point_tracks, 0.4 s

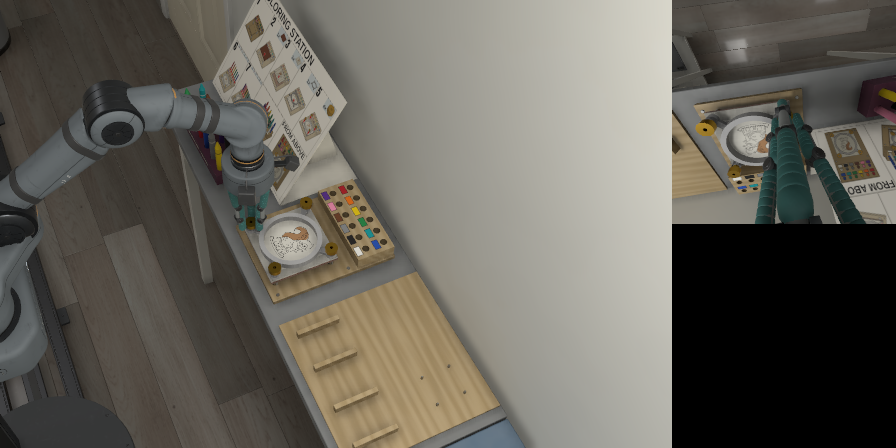R -177 -7 1703, -5 59 81, -87 -42 25, 24. Base. Camera 2295, 4 -59 -81
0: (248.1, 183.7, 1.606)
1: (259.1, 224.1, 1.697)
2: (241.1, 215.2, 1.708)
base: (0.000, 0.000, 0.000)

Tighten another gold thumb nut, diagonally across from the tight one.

0: (248.5, 183.4, 1.606)
1: (252.8, 223.3, 1.698)
2: (249.5, 216.2, 1.708)
